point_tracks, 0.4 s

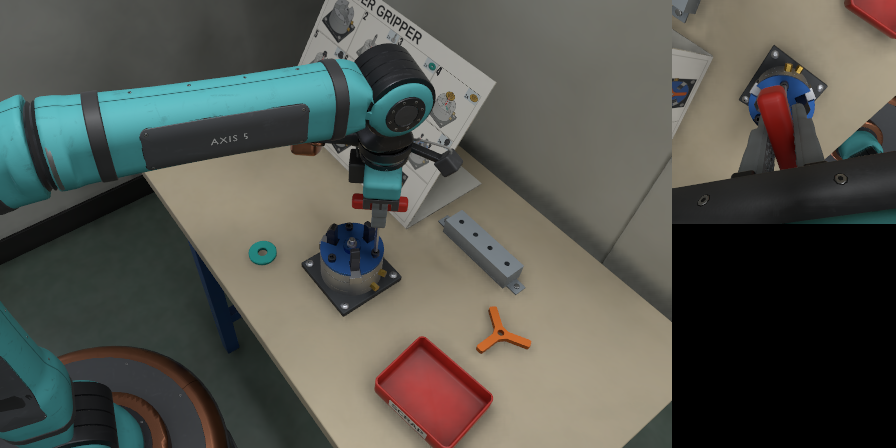R 63 -16 844, 0 61 79, -9 79 -61, 17. Camera 840, 0 -62 -79
0: (383.4, 153.5, 0.749)
1: (378.8, 202.3, 0.855)
2: (377.5, 221.9, 0.832)

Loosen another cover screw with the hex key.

0: (384.1, 139.7, 0.730)
1: (379.4, 195.7, 0.831)
2: (377.7, 206.5, 0.819)
